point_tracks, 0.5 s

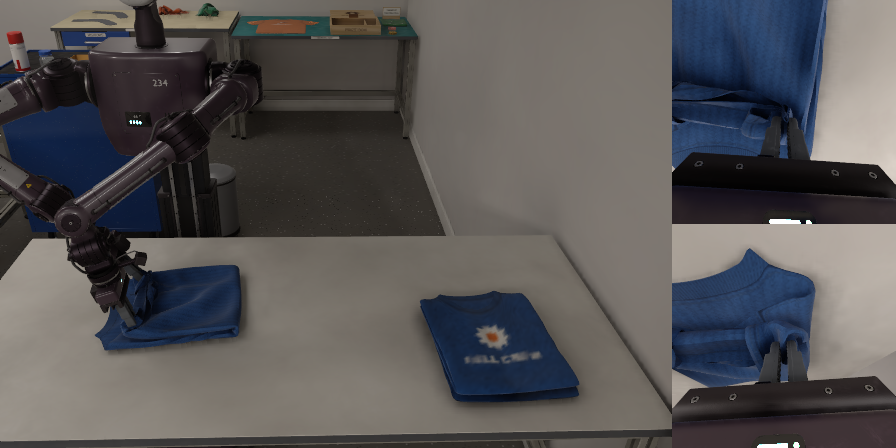R -518 132 1564, 56 67 49, -17 -49 85, 8. L -483 224 1402, 25 82 52, 17 49 -85, 8. Base. Camera 1753, 1 -87 -50
0: (103.8, 243.6, 1.505)
1: (137.4, 276.3, 1.552)
2: (138.6, 270.4, 1.576)
10: (107.3, 278.8, 1.339)
11: (129.2, 321.8, 1.390)
12: (130.7, 314.3, 1.414)
base: (0.000, 0.000, 0.000)

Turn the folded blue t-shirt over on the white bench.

0: (103.8, 242.6, 1.507)
1: (136.8, 276.0, 1.553)
2: (138.2, 269.2, 1.580)
10: (106.7, 279.6, 1.337)
11: (127.9, 324.7, 1.381)
12: (130.3, 313.2, 1.418)
